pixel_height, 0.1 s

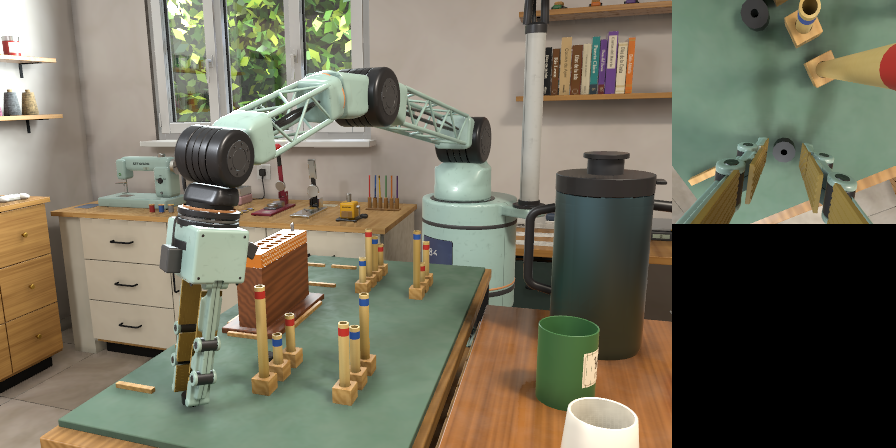R -227 404 811, -15 98 -10, 57 0 -82, 44. Base. Camera 453, -1 20 98, 100 3 0

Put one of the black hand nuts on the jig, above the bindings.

R191385042500500500500 B500500500
